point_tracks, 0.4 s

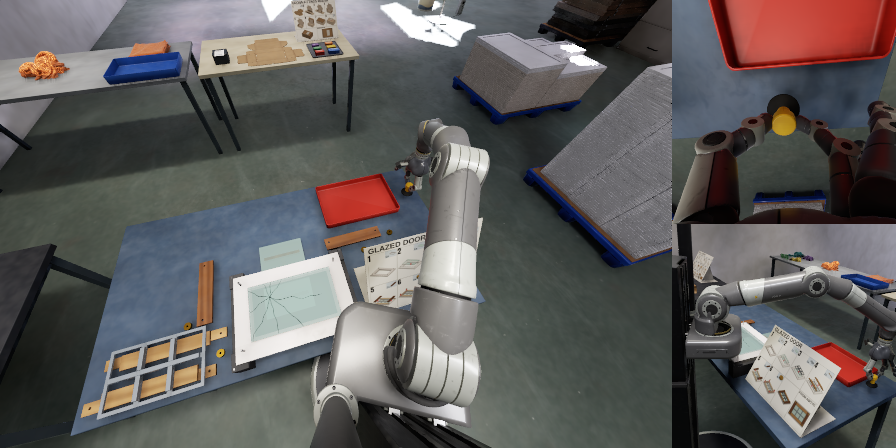R 349 -187 1060, 0 54 84, -15 -83 54, 25, tips 0 -25 175, 30 112 167, 0 23 178, -30 112 167. Base. Head 11 57. Camera 1680, 0 -54 -84
0: (416.5, 164.2, 0.959)
1: (410.3, 187.1, 1.048)
2: (407.2, 180.1, 1.072)
3: (0.000, -0.025, 0.175)
4: (0.030, 0.112, 0.167)
5: (0.000, 0.023, 0.178)
6: (-0.030, 0.112, 0.167)
base: (0.000, 0.000, 0.000)
head: (0.194, 0.996)

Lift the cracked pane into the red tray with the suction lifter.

0: (409.6, 165.5, 0.894)
1: (403.1, 188.7, 0.986)
2: (400.9, 183.6, 1.002)
3: (0.000, 0.007, 0.160)
4: (0.030, 0.099, 0.175)
5: (0.000, -0.025, 0.150)
6: (-0.030, 0.099, 0.175)
head: (0.193, 0.996)
